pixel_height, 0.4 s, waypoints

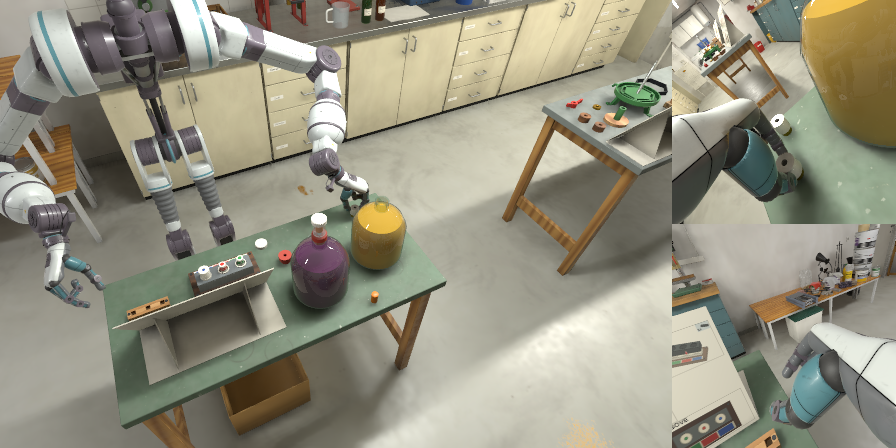R -698 1021 656, 63 75 -20, -30 0 -95, 24, tips 21 27 153, 22 89 155, 8 54 93. L 88 1138 1141, 1 100 0, -98 1 -20, 14, tips 21 -33 153, 23 -81 155, 9 -54 85. Base. Camera 1185, 1 74 68, 100 -1 0

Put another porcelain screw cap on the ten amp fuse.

R090293164500500500501t500499500i500500500m500500499 L354204057500501501486t502483496i502516496m500500495 B500500500
